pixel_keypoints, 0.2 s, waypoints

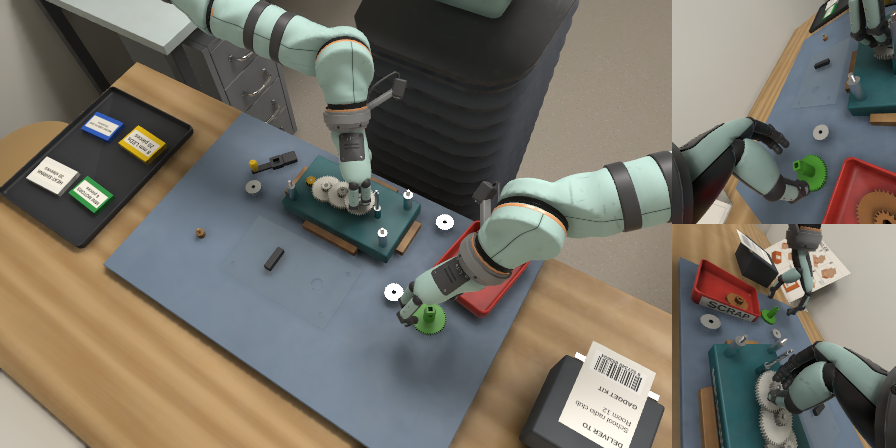R 37 -44 786, 8 52 85, 1 85 -52, 8, tips 13 28 104, 18 48 105, 3 49 105. L 129 108 691, 9 49 86, 92 -37 11, 49, tips 13 -8 104, 18 -69 105, 3 -70 105. Base. Camera 1558, -10 -49 -86

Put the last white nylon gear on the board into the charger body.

R520380500523448497524464503t502509497i499492497m500498499 L602562500616603500571632500t500500500i500500500m500500500 B500500500
